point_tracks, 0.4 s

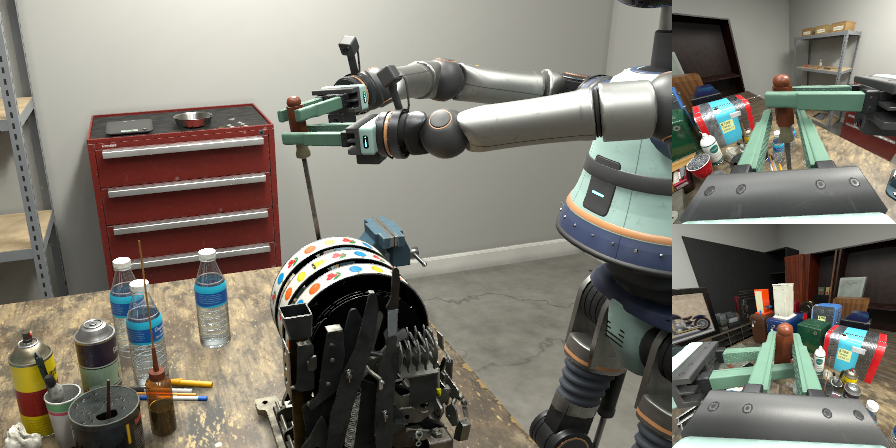R -62 -161 1022, -58 32 -74, -80 -7 60, 22. L -57 -134 1036, -90 -5 43, 41 -38 83, 35. Camera 1540, -2 -94 -35
0: (340.0, 98.2, 1.111)
1: (303.9, 113.3, 1.010)
2: (282.3, 114.1, 1.035)
10: (370.9, 133.0, 0.985)
11: (304.9, 128.5, 1.059)
12: (288.1, 138.3, 1.013)

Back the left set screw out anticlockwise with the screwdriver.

0: (330.0, 101.3, 1.123)
1: (297.6, 116.9, 1.020)
2: (286.3, 117.8, 1.029)
10: (365.1, 136.2, 0.968)
11: (306.5, 128.5, 1.054)
12: (285.3, 138.8, 1.013)
